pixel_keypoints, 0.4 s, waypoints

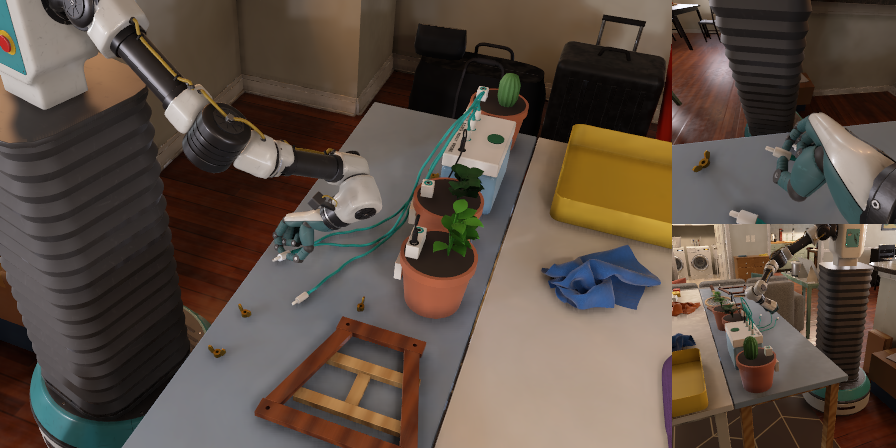R -108 73 1486, -40 89 23, -67 -46 58, 2, tips 18 34 106, 18 57 108, 7 45 62, -10 43 55, -22 42 51. Base. Camera 1844, 2 -77 -63

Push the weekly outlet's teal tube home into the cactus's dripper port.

R484394538484477523480478522t502513493i503487492m500500500r500500500l501500500 B500500500
